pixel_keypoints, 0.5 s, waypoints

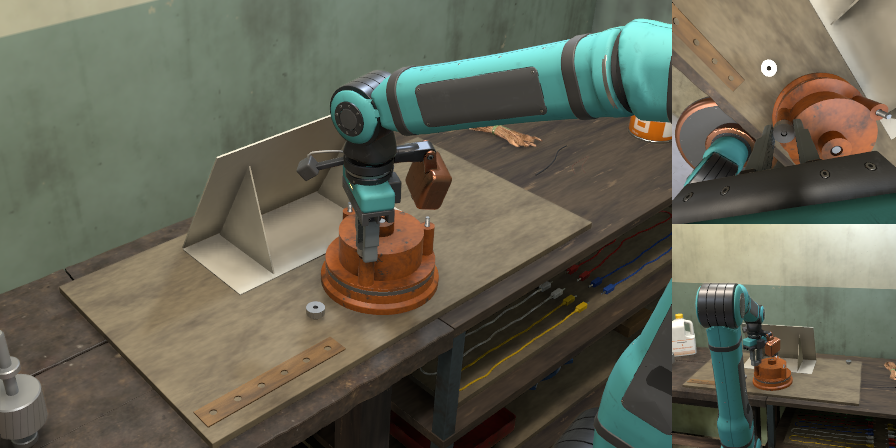R 45 33 1280, 0 84 54, -24 -53 82, 27. Camera 841, 0 -84 -54

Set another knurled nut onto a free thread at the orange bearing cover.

R532425500535548496525515504
